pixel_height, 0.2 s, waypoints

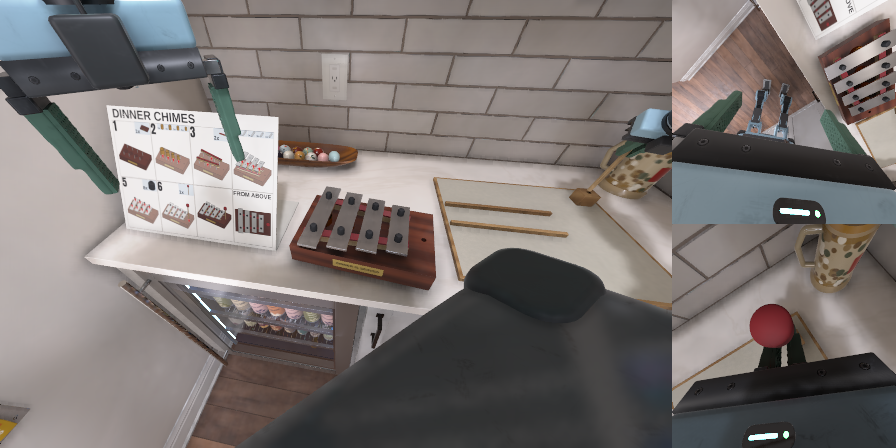R 718 262 517, 32 76 56, 87 0 -49, 9. L -166 119 210, 0 100 0, 86 0 51, 110. Base. Camera 437, 0 71 71, 100 0 0

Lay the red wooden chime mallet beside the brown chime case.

R604139211500483500498 L175161318 B499500500
